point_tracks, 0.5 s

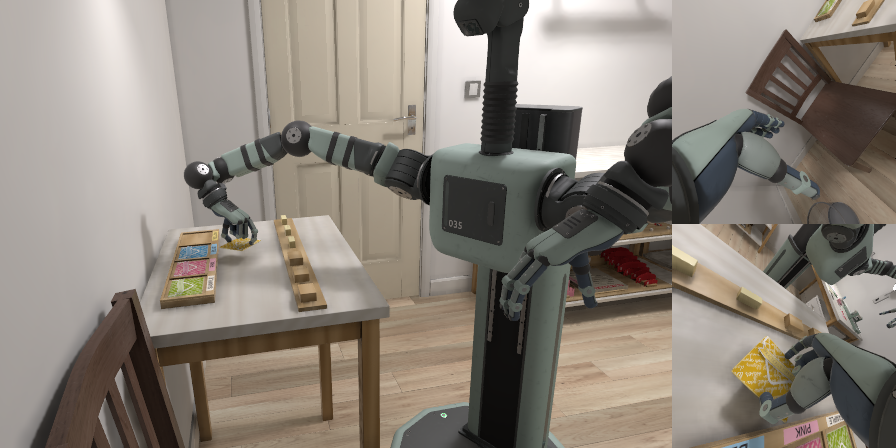R -249 47 1254, 4 94 33, 91 10 -39, 38, tips 12 5 98, 12 73 98, 5 37 56, -9 35 50. L 253 93 570, 4 95 32, 100 -5 3, 81, tips 13 10 103, 18 -89 104, 3 -89 105, -11 -90 102. Base. Camera 476, -3 -95 -31
0: (234.3, 196.9, 1.214)
1: (230.3, 239.8, 1.266)
2: (248.9, 242.3, 1.243)
3: (0.012, 0.005, 0.098)
4: (0.012, 0.073, 0.098)
5: (0.005, 0.037, 0.056)
6: (-0.009, 0.035, 0.050)
10: (559.4, 204.0, 0.532)
11: (589.9, 299.1, 0.571)
12: (506.1, 303.4, 0.568)
13: (0.013, 0.010, 0.103)
14: (0.018, -0.089, 0.104)
15: (0.003, -0.089, 0.105)
16: (-0.011, -0.090, 0.102)
base: (0.000, 0.000, 0.000)

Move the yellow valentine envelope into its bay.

0: (220.8, 191.8, 1.245)
1: (224.2, 232.9, 1.302)
2: (228.8, 237.5, 1.266)
3: (0.013, 0.007, 0.099)
4: (0.013, 0.070, 0.098)
5: (0.005, 0.037, 0.055)
6: (-0.008, 0.035, 0.050)
10: (559.3, 204.0, 0.532)
11: (589.6, 299.0, 0.571)
12: (505.9, 303.3, 0.569)
